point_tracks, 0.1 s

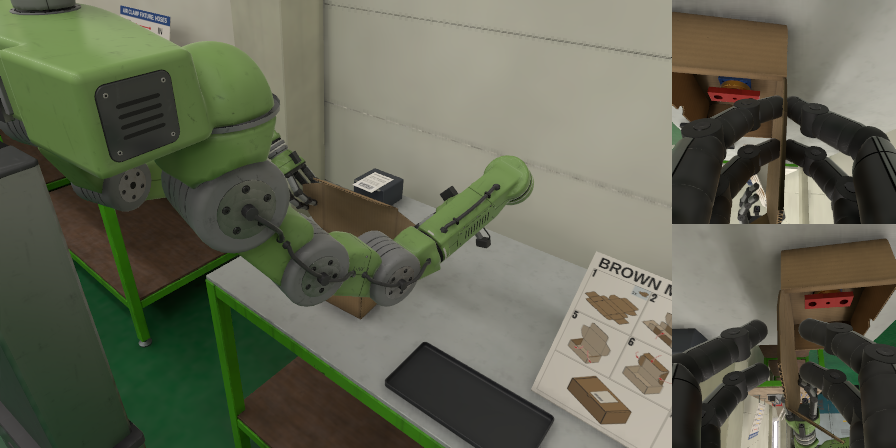R 200 21 1110, -47 40 79, -69 40 -61, 22, tips 19 -19 147, 18 19 147, -18 20 147, -18 -20 147. L -67 -58 1313, 54 83 13, 53 -45 72, 0, tips 19 6 145, 18 -6 145, -18 -7 146, -18 5 145. Base. Camera 1614, 0 -84 -54
0: (460.1, 209.7, 1.015)
1: (429.8, 228.5, 1.123)
2: (419.0, 236.1, 1.097)
3: (0.019, -0.019, 0.147)
4: (0.018, 0.019, 0.147)
5: (-0.018, 0.020, 0.147)
6: (-0.018, -0.020, 0.147)
10: (284.7, 162.7, 1.298)
11: (312.0, 199.5, 1.320)
12: (307.7, 202.7, 1.306)
13: (0.019, 0.006, 0.145)
14: (0.018, -0.006, 0.145)
15: (-0.018, -0.007, 0.146)
16: (-0.018, 0.005, 0.145)
base: (0.000, 0.000, 0.000)

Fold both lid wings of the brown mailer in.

0: (450.6, 215.8, 1.038)
1: (420.3, 234.9, 1.142)
2: (413.6, 239.8, 1.126)
3: (0.019, -0.010, 0.144)
4: (0.018, 0.005, 0.142)
5: (-0.018, 0.006, 0.142)
6: (-0.018, -0.006, 0.142)
10: (284.6, 162.6, 1.297)
11: (311.9, 199.3, 1.320)
12: (307.7, 202.5, 1.305)
13: (0.019, -0.022, 0.127)
14: (0.018, 0.032, 0.116)
15: (-0.018, 0.030, 0.119)
16: (-0.018, -0.028, 0.122)
